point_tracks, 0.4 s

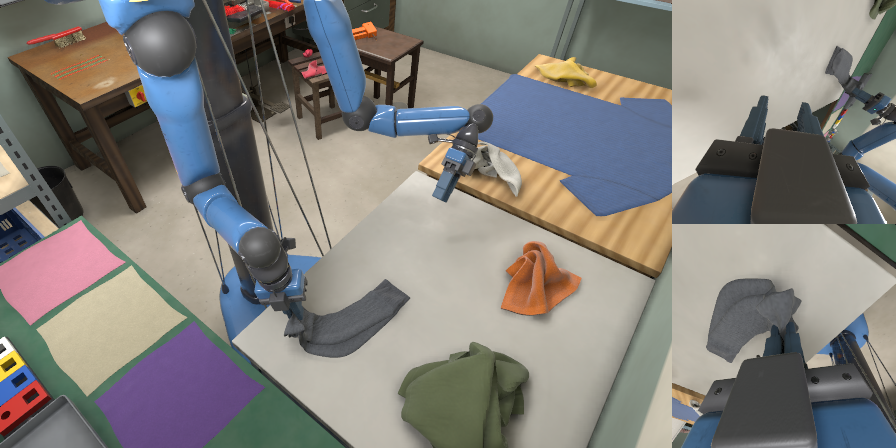R -89 194 957, 23 68 70, -97 13 19, 8. L 286 -77 1186, -41 90 13, -46 -8 -89, 44. Base. Camera 1047, -3 -69 -72
0: (276.9, 279.4, 0.873)
1: (300.6, 310.7, 0.955)
2: (288.4, 311.9, 0.960)
10: (459.9, 153.8, 1.170)
11: (437.3, 193.0, 1.158)
12: (443.0, 196.1, 1.215)
base: (0.000, 0.000, 0.000)

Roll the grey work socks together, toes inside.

0: (275.5, 267.4, 0.850)
1: (308.3, 296.2, 0.929)
2: (297.2, 299.7, 0.935)
10: (459.9, 153.8, 1.171)
11: (437.2, 193.0, 1.158)
12: (443.0, 196.1, 1.215)
